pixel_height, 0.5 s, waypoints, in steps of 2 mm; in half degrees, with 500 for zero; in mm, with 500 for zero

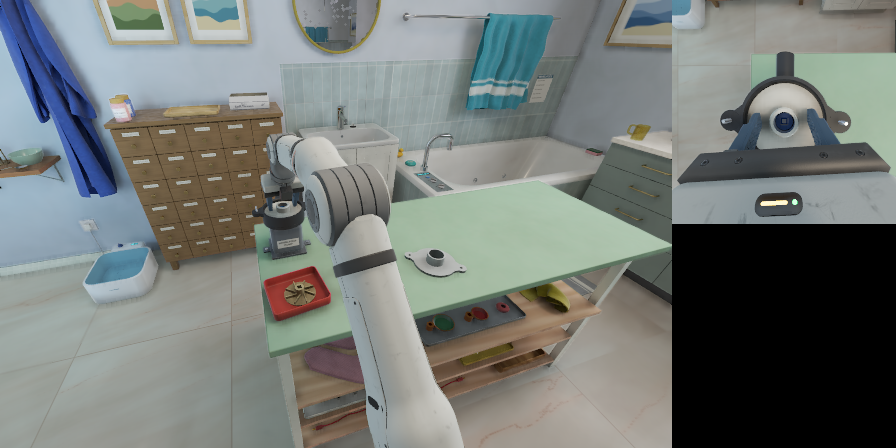R -162 436 763, -17 91 39, 93 1 38, 63. Camera 1419, 0 55 83, 100 0 0

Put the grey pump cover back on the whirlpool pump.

R286193512500505500511
